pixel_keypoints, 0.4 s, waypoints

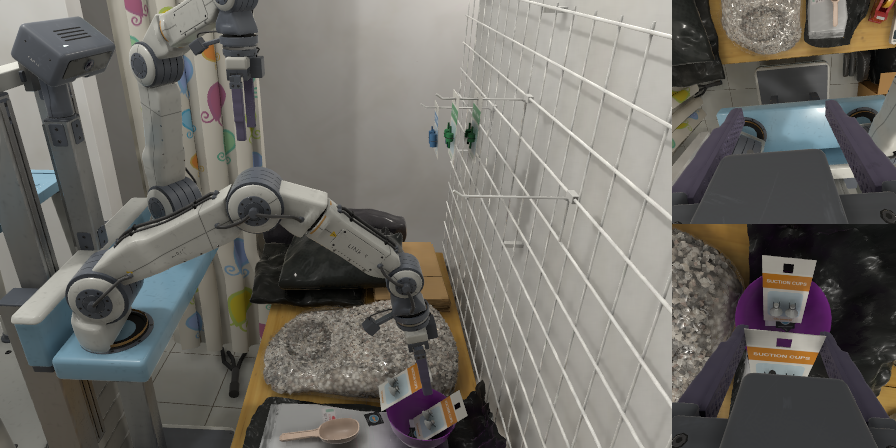R 177 303 1030, 23 86 45, 2 46 -89, 69. L -176 -190 1007, 0 89 45, -6 45 -89, 80. Camera 918, 0 -89 -45

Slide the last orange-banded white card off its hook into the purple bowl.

R595675516598719512607765518 L405261500
